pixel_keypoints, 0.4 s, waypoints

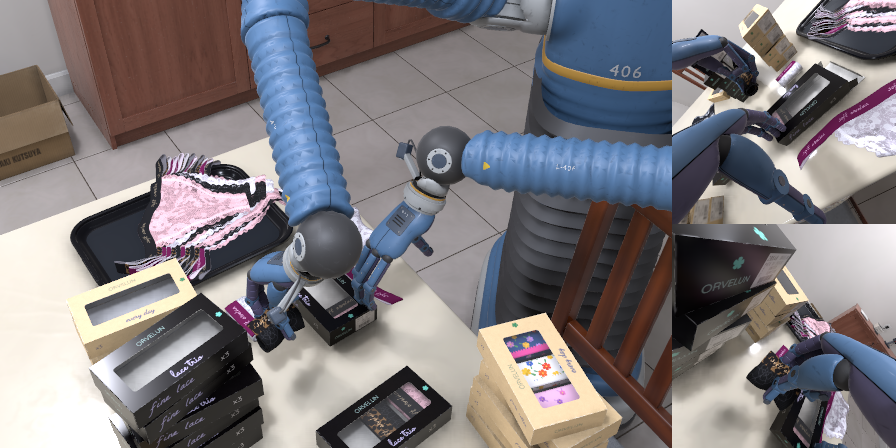R -83 152 1209, 5 75 65, -73 -42 54, 19, tips 15 24 144, 23 57 142, 6 58 142, -8 32 67. L 98 80 1325, 12 65 75, 80 -51 32, 116, tips 15 27 139, 23 -111 142, 6 -111 142, -10 -112 137. Camera 1016, -2 -74 -68

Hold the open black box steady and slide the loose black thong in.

R435562501449652505438641498t500503500i500498500m500498500r499501496 L554503501590540501526607502t500500500m501498501
